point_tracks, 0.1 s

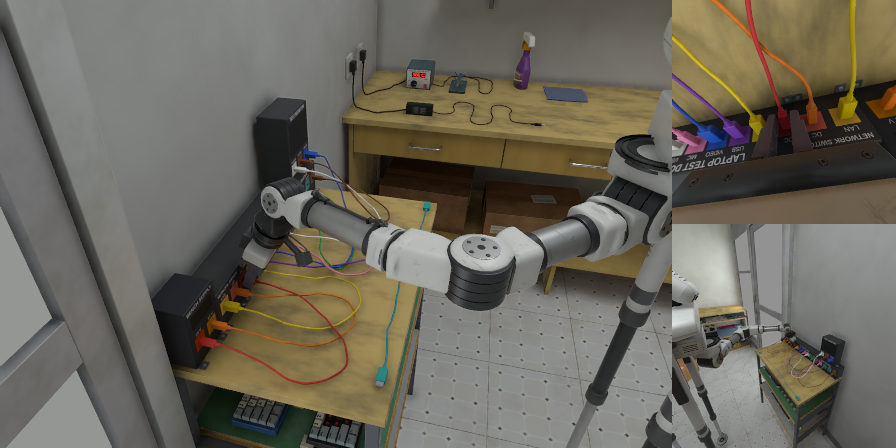R -174 111 1030, -36 70 61, -28 54 -79, 18. Base. Camera 721, -2 -83 -56
0: (266.8, 236.8, 0.956)
1: (254.4, 270.9, 1.045)
2: (246.8, 282.4, 1.015)
base: (0.000, 0.000, 0.000)

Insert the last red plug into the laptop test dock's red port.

0: (267.1, 235.3, 0.953)
1: (255.4, 268.5, 1.045)
2: (246.2, 282.4, 1.009)
